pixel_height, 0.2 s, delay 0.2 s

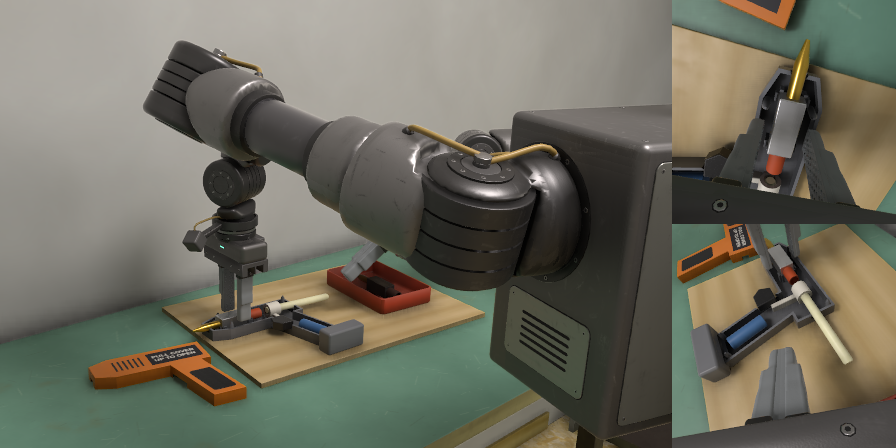R 39 459 1219, -70 65 -31, -40 0 92, 0. L -141 502 1156, 0 100 0, -63 0 77, 36. Base. Camera 548, 1 30 95, 100 -3 0

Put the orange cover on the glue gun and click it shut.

R350271089 L210305065500505500536 B500500500
